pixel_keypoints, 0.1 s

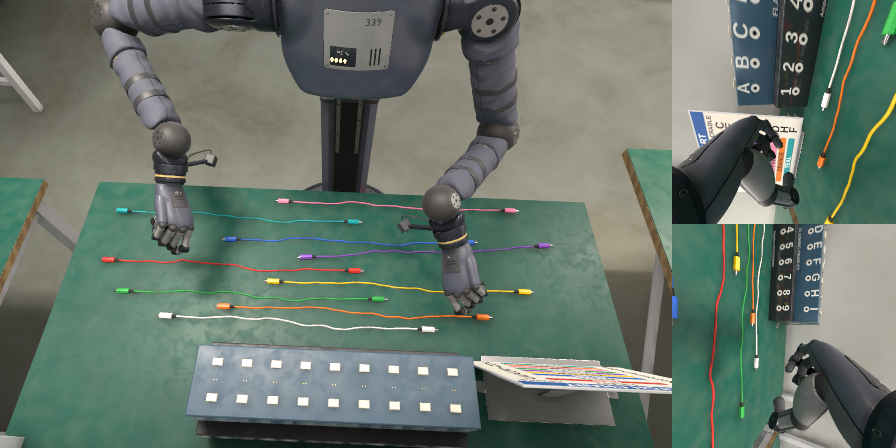R -366 43 915, -56 72 42, 61 70 -38, 25, tips 16 16 108, 17 70 108, 6 44 74, -10 40 66, -21 39 59. L 290 153 905, 65 53 55, 29 -84 46, 25, tips 16 -17 108, 17 -70 108, 6 -44 74, -10 -40 66, -22 -39 59. Base. Camera 1760, 2 -49 -87

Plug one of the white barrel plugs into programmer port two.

R352467500325520498333537502t502511498i501496500m500500501r500500501l500500500 L589593492620613496620636501t502490498i501505500m500501500l500500500 B500500500
